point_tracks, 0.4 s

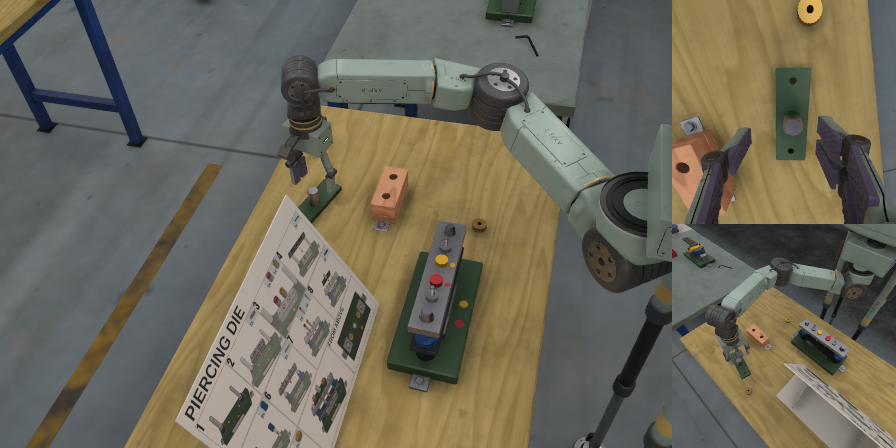R -45 -94 1408, 9 69 72, -83 -35 43, 68. Base. Camera 1048, -8 -68 -73
0: (306.9, 133.1, 1.321)
1: (331.2, 184.8, 1.389)
2: (296.6, 171.4, 1.427)
base: (0.000, 0.000, 0.000)

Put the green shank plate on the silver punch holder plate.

0: (304.2, 136.2, 1.337)
1: (327.9, 187.0, 1.406)
2: (294.1, 173.1, 1.443)
